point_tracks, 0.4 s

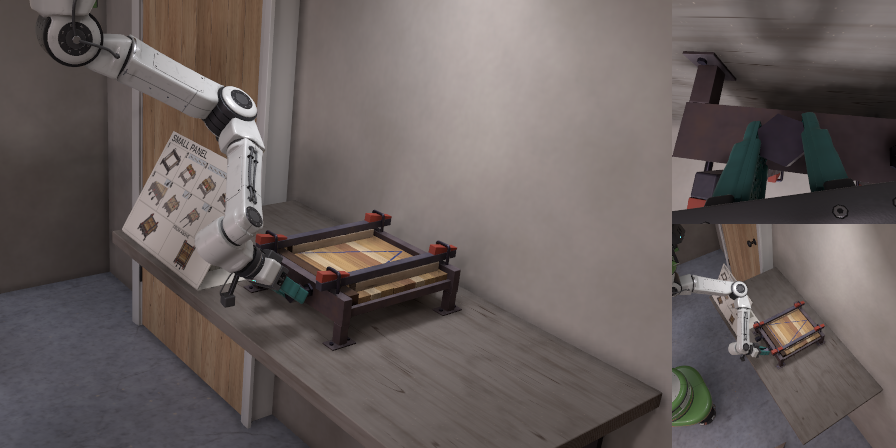R -87 149 1746, 65 51 56, -62 -7 78, 32. Base. Camera 842, 8 -93 -35
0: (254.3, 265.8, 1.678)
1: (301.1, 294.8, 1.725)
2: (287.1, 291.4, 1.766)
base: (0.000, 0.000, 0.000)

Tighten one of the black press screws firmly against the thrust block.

0: (258.5, 267.3, 1.665)
1: (296.7, 294.5, 1.737)
2: (291.3, 291.4, 1.752)
